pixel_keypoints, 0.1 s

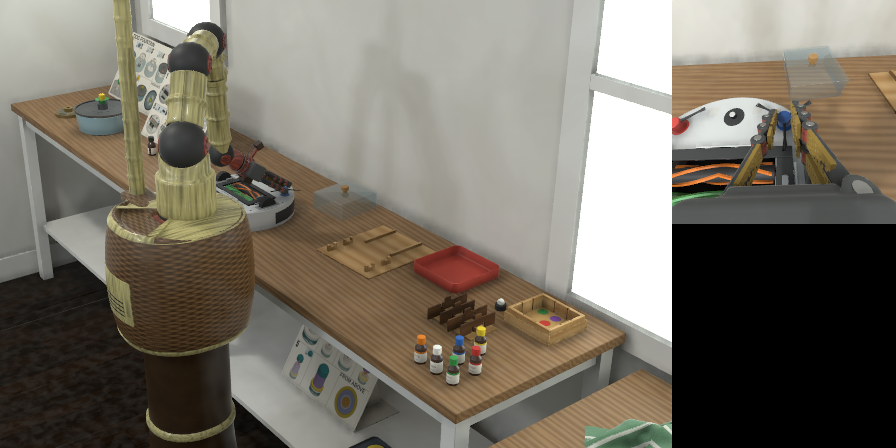R -179 -128 3348, 65 33 69, 60 34 -73, 22. Base. Camera 1400, 0 -91 -42

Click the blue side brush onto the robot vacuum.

R420424500444441498447444502 B500500500
